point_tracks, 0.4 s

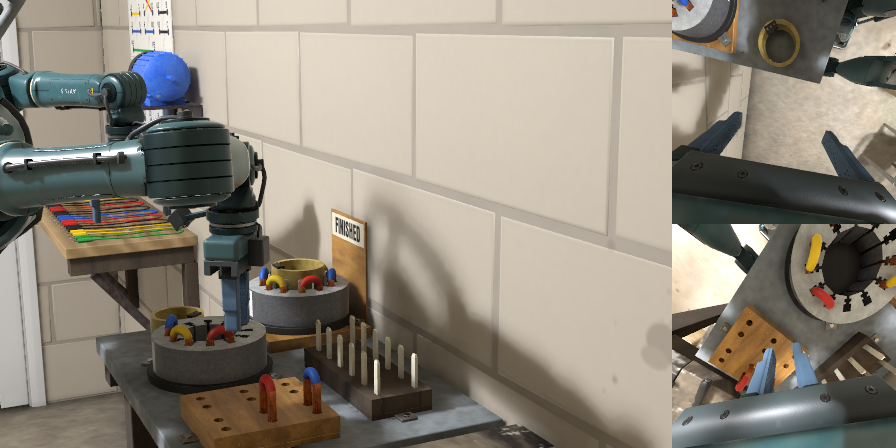R -134 128 1357, 2 98 20, 23 -20 95, 24. L -351 -21 1736, 3 98 21, -92 11 -38, 110. Base. Camera 1367, -2 -98 -20
0: (232.5, 230.6, 1.333)
1: (230.7, 322.3, 1.336)
2: (241.3, 312.8, 1.378)
10: (126.3, 141.9, 1.710)
11: (93.5, 215.0, 1.711)
12: (168.3, 207.0, 1.761)
base: (0.000, 0.000, 0.000)

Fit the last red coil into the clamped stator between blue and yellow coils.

0: (243.2, 240.0, 1.293)
1: (236.2, 334.1, 1.298)
2: (256.4, 325.2, 1.335)
10: (126.3, 142.0, 1.711)
11: (93.4, 215.1, 1.711)
12: (168.3, 207.1, 1.761)
